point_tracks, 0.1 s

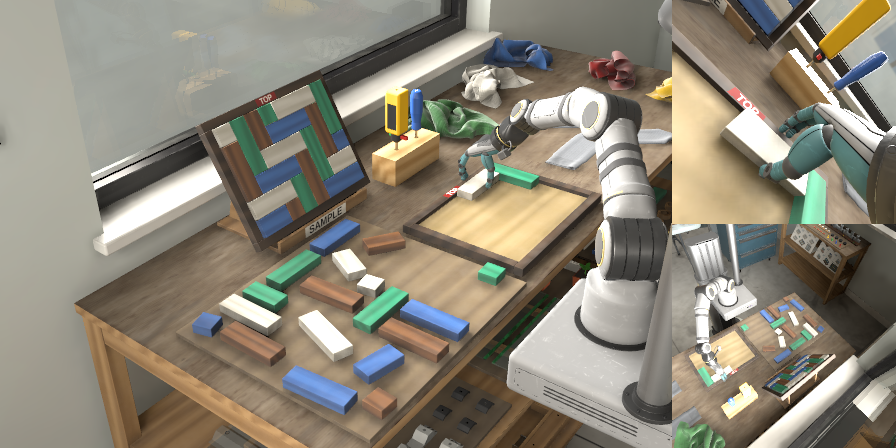R 331 -105 1933, 0 85 53, -77 -34 54, 53, tips 13 6 105, 18 71 105, 3 73 105. Base. Camera 959, -3 -85 -52
0: (479.9, 132.5, 1.869)
1: (488.6, 183.2, 1.914)
2: (461.9, 173.7, 1.953)
3: (0.013, 0.006, 0.105)
4: (0.018, 0.071, 0.105)
5: (0.003, 0.073, 0.105)
base: (0.000, 0.000, 0.000)

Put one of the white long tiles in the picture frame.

0: (480.8, 128.0, 1.862)
1: (488.5, 178.7, 1.908)
2: (463.5, 169.8, 1.945)
3: (0.013, 0.010, 0.104)
4: (0.018, 0.070, 0.105)
5: (0.003, 0.071, 0.105)
base: (0.000, 0.000, 0.001)
